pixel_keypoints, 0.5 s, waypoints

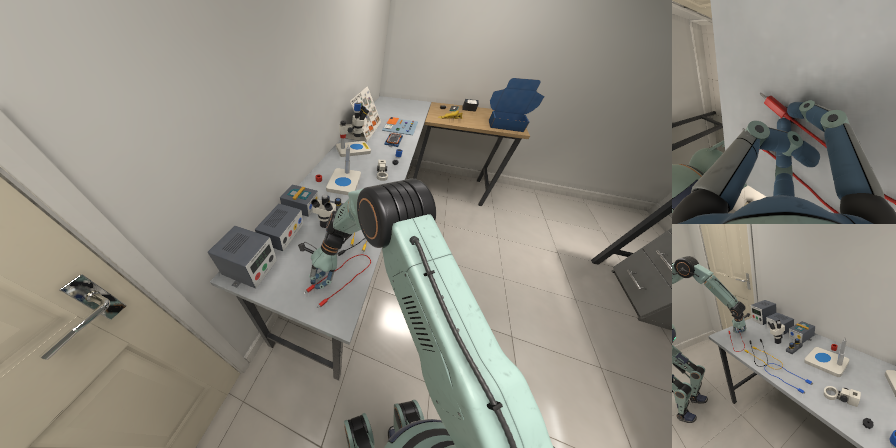R -79 215 809, -37 85 38, 66 -6 75, 20, tips 0 28 100, 12 7 147, -12 7 147. Base. Camera 1498, 0 -71 -70

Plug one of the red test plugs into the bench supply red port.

R489548500475588509479586491t500499499i494497498m506497498
